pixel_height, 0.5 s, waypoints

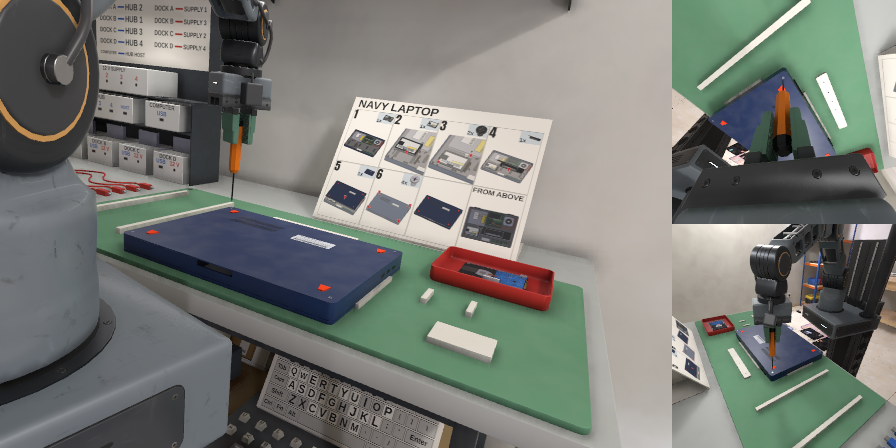R -166 86 812, 0 100 0, 75 0 66, 18. Base. Camera 257, 3 27 96, 99 -12 0

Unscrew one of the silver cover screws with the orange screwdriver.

R240135172500372500491 B500500500
